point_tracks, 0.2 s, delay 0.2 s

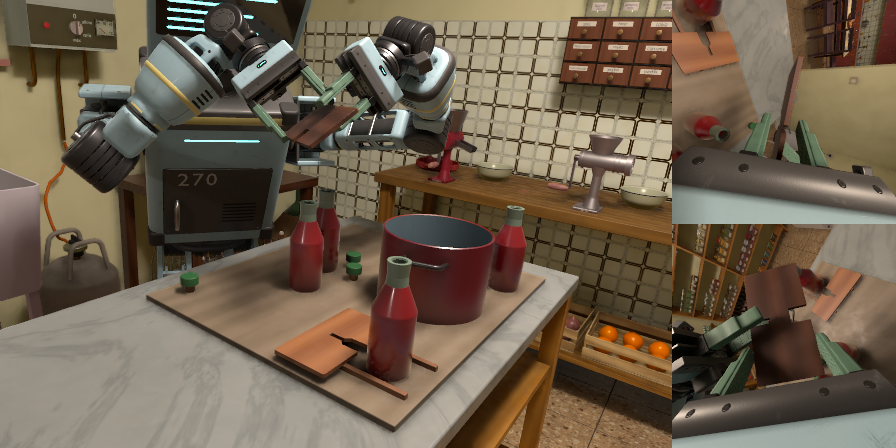R -51 -174 817, 63 74 -24, -77 63 -9, 86. L -5 -171 779, -62 67 -40, -55 -74 -38, 35. Base. Camera 393, 6 -95 -30
0: (259.1, 65.6, 0.845)
1: (328.7, 95.2, 0.821)
2: (277.7, 135.2, 0.812)
10: (377.3, 68.6, 0.827)
11: (321.5, 96.7, 0.768)
12: (341.4, 126.1, 0.789)
base: (0.000, 0.000, 0.000)

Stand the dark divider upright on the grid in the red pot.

0: (259.1, 65.6, 0.845)
1: (326.3, 97.0, 0.821)
2: (280.1, 133.3, 0.812)
10: (377.4, 68.1, 0.826)
11: (328.0, 105.6, 0.774)
12: (335.2, 116.3, 0.782)
